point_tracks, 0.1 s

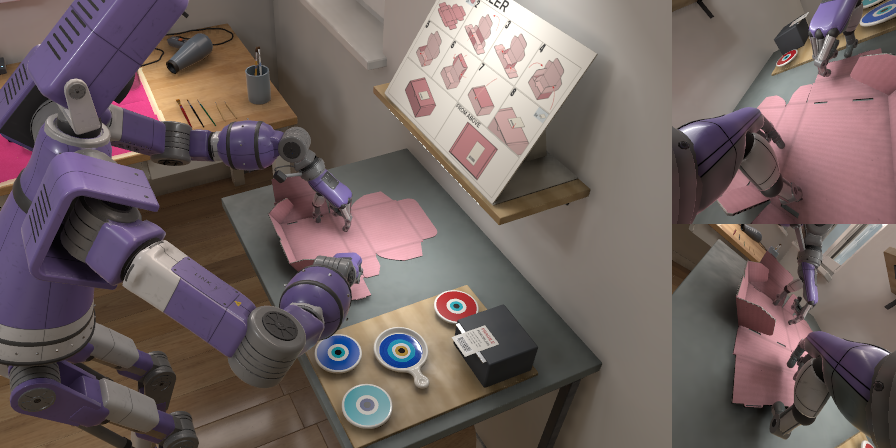R 25 145 1459, 19 65 73, 10 -75 65, 37, tips 14 11 112, 15 81 112, 6 44 74, -10 40 66. L -6 -1 1618, 1 74 67, -90 -28 33, 42, tips 14 -4 124, 15 -78 125, 6 -43 74, -10 -40 65. Base. Camera 1891, 0 -75 -66
0: (336.1, 255.3, 1.371)
1: (345.2, 299.5, 1.440)
2: (347.4, 278.5, 1.477)
3: (0.014, 0.011, 0.112)
4: (0.015, 0.081, 0.112)
5: (0.006, 0.044, 0.074)
6: (-0.010, 0.040, 0.066)
10: (331.9, 184.3, 1.538)
11: (321.2, 219.1, 1.628)
12: (344.1, 226.2, 1.608)
13: (0.014, -0.004, 0.124)
14: (0.015, -0.078, 0.125)
15: (0.006, -0.043, 0.074)
16: (-0.010, -0.040, 0.065)
base: (0.000, 0.000, 0.000)

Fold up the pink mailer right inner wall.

0: (335.9, 248.8, 1.366)
1: (345.0, 290.3, 1.442)
2: (346.6, 274.7, 1.469)
3: (0.018, 0.018, 0.110)
5: (0.006, 0.043, 0.075)
6: (-0.010, 0.041, 0.066)
10: (331.1, 189.4, 1.548)
11: (320.0, 223.7, 1.638)
12: (343.1, 231.2, 1.617)
13: (0.015, -0.006, 0.125)
14: (0.015, -0.087, 0.126)
